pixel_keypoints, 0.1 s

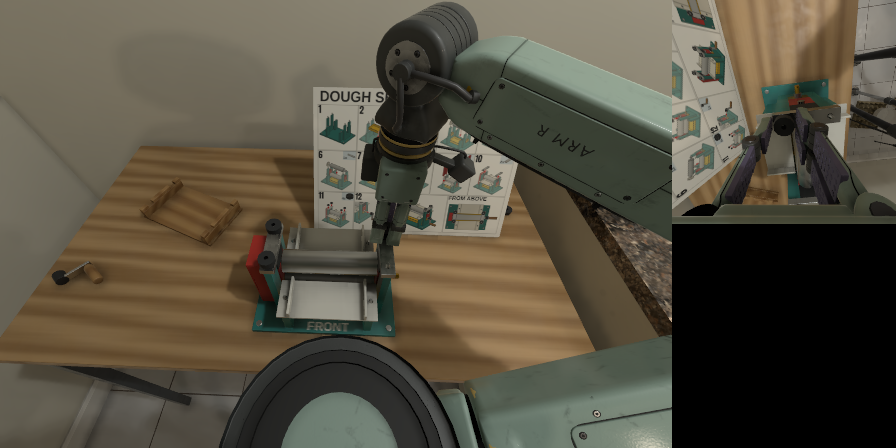R 79 1 452, -1 62 79, -17 77 -61, 30. Base. Head 2 52. Camera 1339, 0 -62 -79

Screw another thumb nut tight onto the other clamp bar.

R563410501543483499556517501 B500500500
